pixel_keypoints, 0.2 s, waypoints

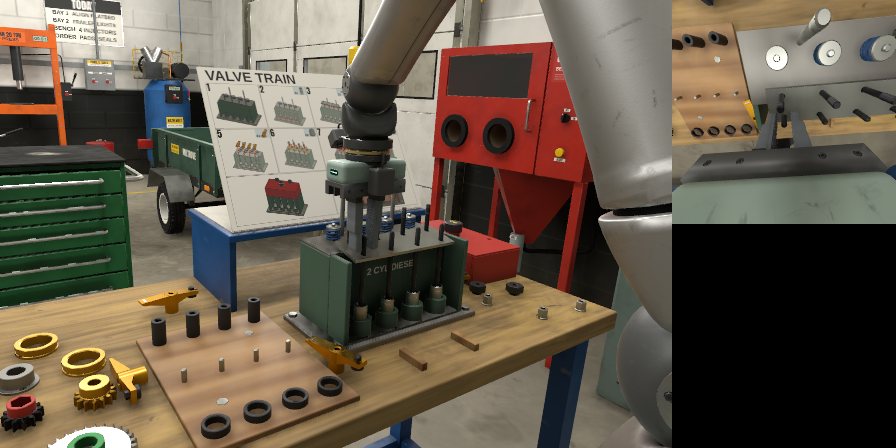R 41 26 739, -3 97 25, 83 -12 55, 20. Base. Camera 366, 4 -97 -26

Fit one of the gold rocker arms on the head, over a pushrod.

R529391496515515496537510496 B500500500
